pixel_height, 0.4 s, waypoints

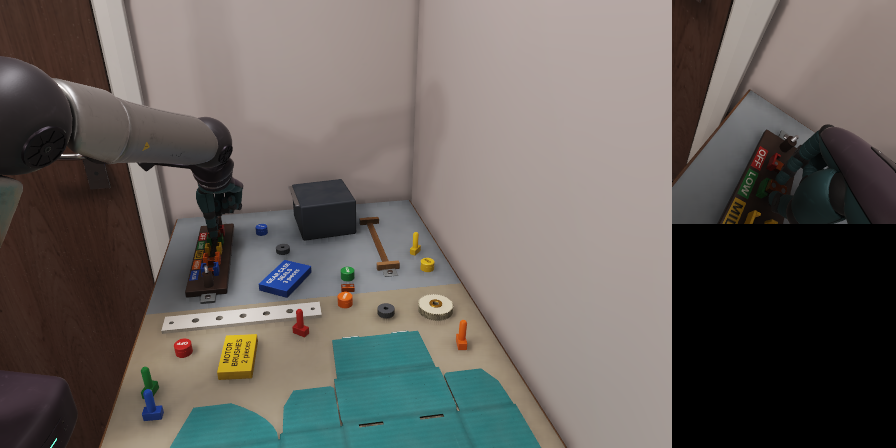R -245 439 859, -7 100 0, -10 0 100, 1, tips 15 36 124, 16 59 125, 7 45 65, -10 42 57, -22 41 53. Base. Camera 483, -1 45 89, 100 3 0

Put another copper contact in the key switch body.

R213230041500500500499t501507498i501494498m500500500r500500500l500500500 B500500500
